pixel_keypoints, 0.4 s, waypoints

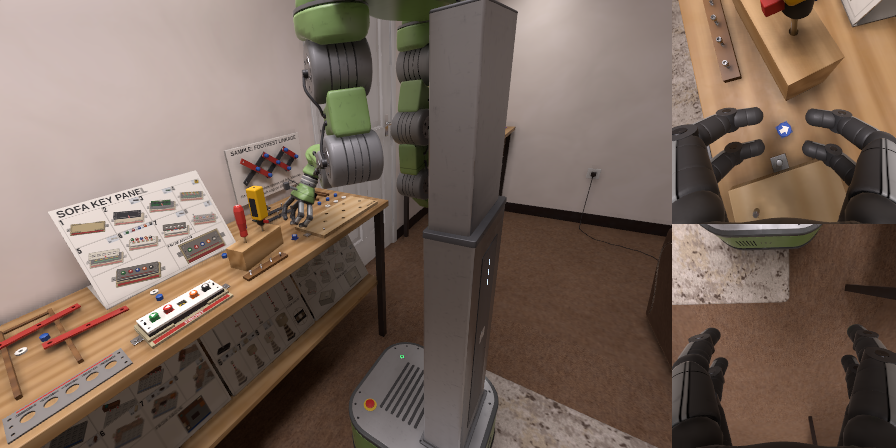R 497 144 1281, 10 90 42, -78 -20 59, 126, tips 18 -74 147, 18 74 147, -18 74 147, -18 -74 147. L -156 1 1081, -38 92 11, -55 -32 77, 38, tips 18 27 131, 18 -27 131, -18 -27 131, -18 27 131. Base. Camera 1330, -9 -90 -43

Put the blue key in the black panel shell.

R617512500633556500599543500i500500500m500500500r500500500 L468455500452499496458506503t500498500i500501500m500501500r500499500 B500500500
